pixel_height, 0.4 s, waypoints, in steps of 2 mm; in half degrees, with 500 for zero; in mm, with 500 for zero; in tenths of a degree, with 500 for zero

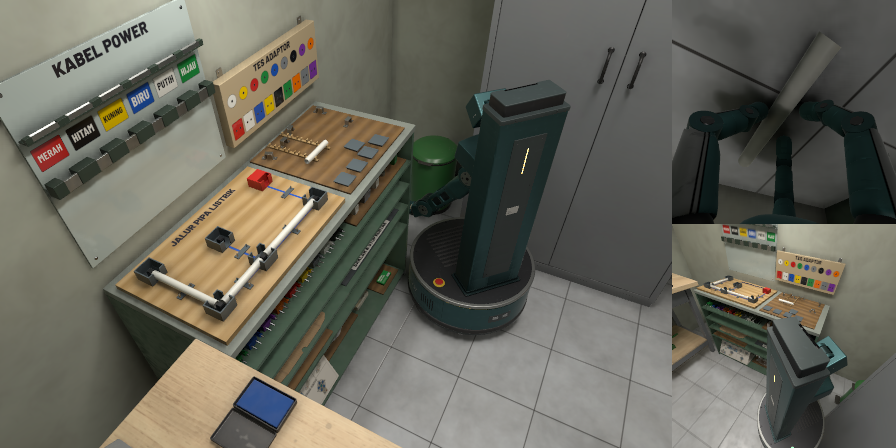R 178 1802 1870, -13 99 4, -52 -4 -85, 38, tips 0 -28 153, 24 14 153, -24 14 152. Base. Camera 1823, -4 68 73, 100 6 0

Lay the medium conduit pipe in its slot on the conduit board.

R391228009496500485501t500500500i501500500m499500500 B500500500
